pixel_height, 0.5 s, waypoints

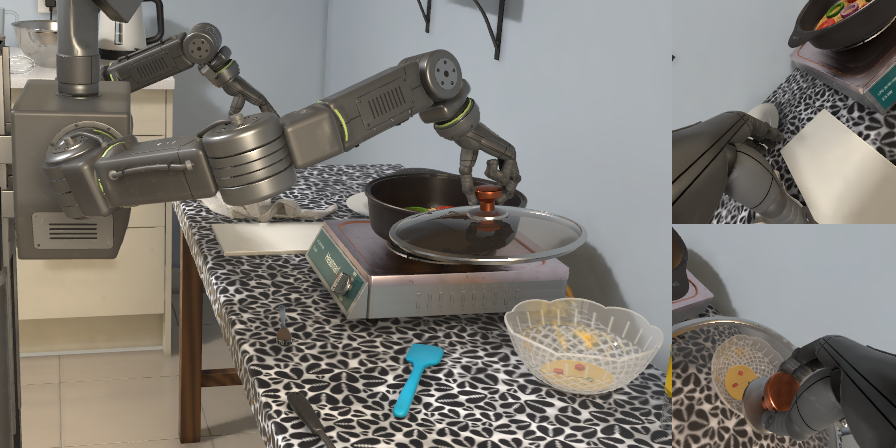R 232 388 1456, 6 100 2, 95 -7 30, 27, tips 12 19 104, 20 60 105, 5 57 105, -8 35 47, -19 35 43. L -149 456 2108, 0 100 0, -98 0 -18, 81, tips 13 10 103, 18 -89 104, 3 -90 105, -11 -90 102, -24 -88 86. Base. Camera 682, 1 29 96, 100 -5 0

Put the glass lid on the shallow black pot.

R484193297500500500485t501513497i499495499m500492497r500499501l500500500 L248133225500500500500 B508631625
